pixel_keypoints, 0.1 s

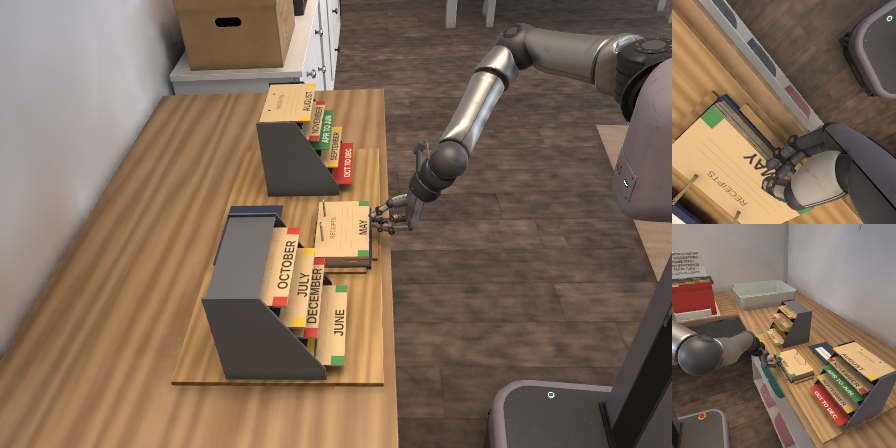R 83 -9 1157, -93 25 26, 35 76 54, 5, tips 13 29 104, 21 46 105, 6 47 104, -8 32 49. Base. Camera 1561, -6 -77 -64

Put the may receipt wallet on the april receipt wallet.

R606488487546493478548510484t500499500i500504500m500503500r500501503 B500500500
